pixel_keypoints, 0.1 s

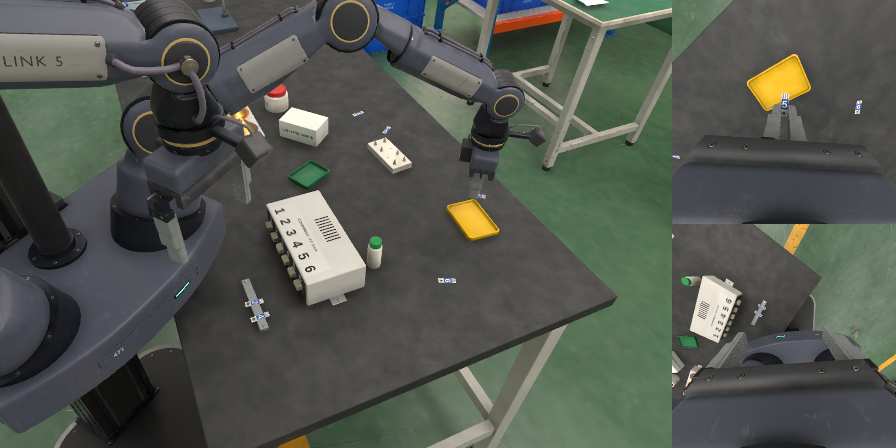R -151 -3 618, -2 71 70, -49 60 -63, 110. L 287 -70 1056, -2 71 70, -24 68 -69, 9. Base. Camera 784, 1 -71 -70

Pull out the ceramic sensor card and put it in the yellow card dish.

R358372500 L648394531635468531636457527 B500500500
